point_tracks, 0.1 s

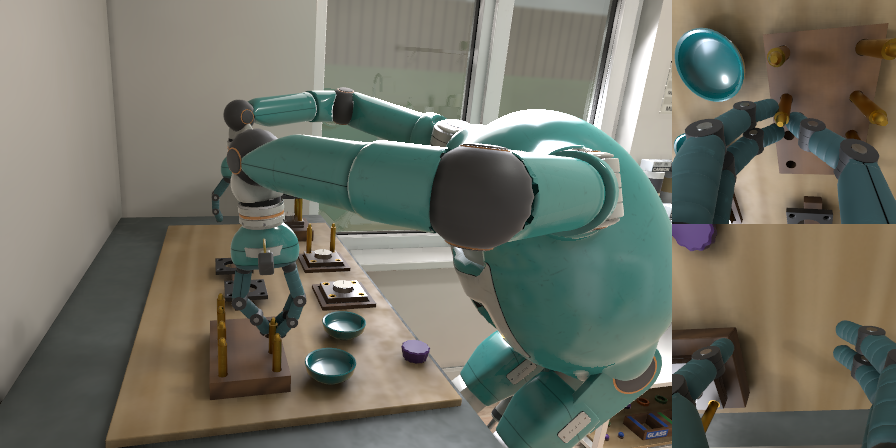R -231 -24 1177, -4 96 28, -97 3 -24, 86, tips 0 -52 146, 12 51 147, -12 51 147. L -90 139 682, 5 96 29, -99 8 -10, 3, tips 0 10 146, 12 -13 147, -12 -7 146. Base. Camera 407, 5 -96 -28
0: (239.3, 164.1, 1.143)
1: (262.1, 212.6, 1.189)
2: (217.5, 213.6, 1.164)
3: (0.000, -0.052, 0.146)
4: (0.012, 0.051, 0.147)
5: (-0.012, 0.051, 0.147)
10: (263.5, 241.3, 0.648)
11: (262.9, 322.6, 0.681)
12: (279.0, 321.1, 0.683)
13: (0.000, 0.010, 0.146)
14: (0.012, -0.013, 0.147)
15: (-0.012, -0.007, 0.146)
base: (0.000, 0.000, 0.000)

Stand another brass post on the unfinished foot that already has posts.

0: (239.4, 164.1, 1.143)
1: (262.1, 212.5, 1.189)
2: (217.5, 213.6, 1.164)
10: (263.5, 240.6, 0.647)
11: (263.8, 321.9, 0.681)
12: (278.1, 320.6, 0.683)
13: (0.000, 0.003, 0.142)
14: (0.012, -0.006, 0.144)
15: (-0.012, -0.004, 0.144)
